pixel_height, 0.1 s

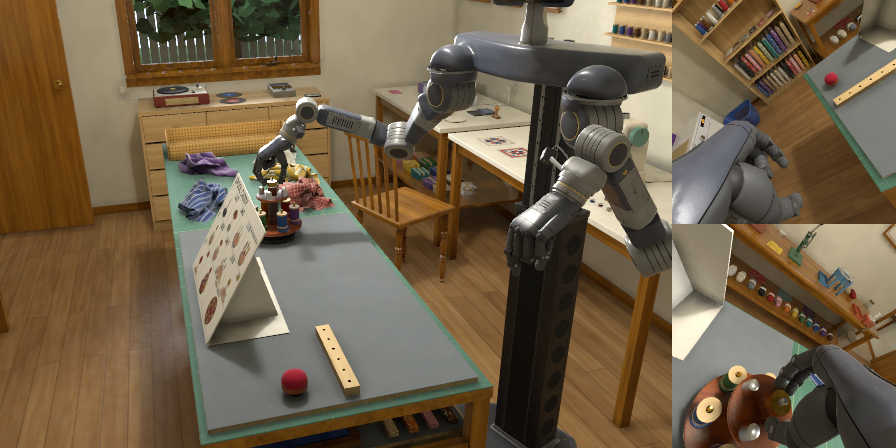R -202 645 1848, 1 100 1, -100 1 -9, 33, tips 15 22 124, 24 71 125, 6 70 125, -10 41 58, -22 41 53. L 333 525 1026, 0 100 0, 94 0 35, 19, tips 15 -23 124, 15 -70 125, 7 -43 74, -10 -40 66, -21 -39 60. Base. Camera 841, -1 39 92, 100 2 0

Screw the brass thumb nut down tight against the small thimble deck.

R271179196499454500501t500500500i500499500m501501501r499500503l501498505 L527265316500500500501t500500500i500500500m500500500r500500500l500500500 B500500500
